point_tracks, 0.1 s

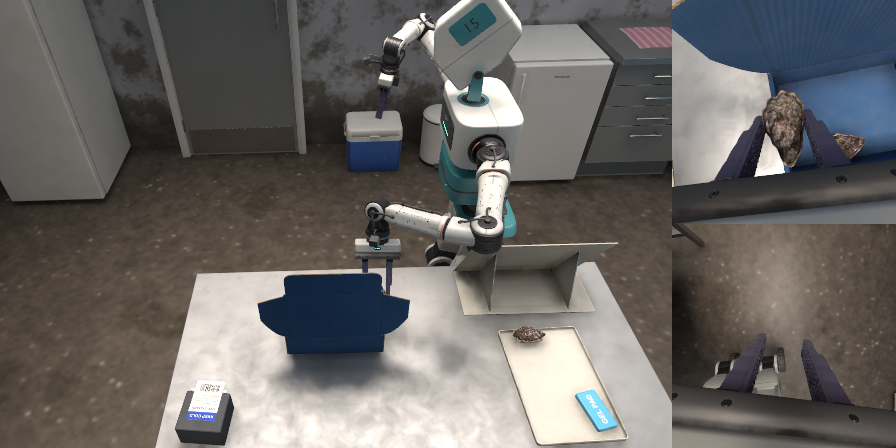R 169 -428 1990, -12 72 68, 24 -64 72, 50. L 121 207 1546, 1 95 30, -100 0 4, 53. Base. Camera 1333, -2 -75 -66
0: (385.2, 81.8, 1.909)
1: (377.7, 114.9, 1.965)
2: (381.0, 106.0, 2.016)
10: (376.3, 255.0, 1.510)
11: (363.5, 292.9, 1.548)
12: (388.2, 293.0, 1.545)
base: (0.000, 0.000, 0.000)

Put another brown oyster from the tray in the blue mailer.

0: (385.2, 81.7, 1.908)
1: (377.8, 114.9, 1.965)
2: (381.1, 105.9, 2.015)
10: (359.3, 261.4, 1.510)
11: (343.8, 296.6, 1.555)
12: (366.5, 301.0, 1.541)
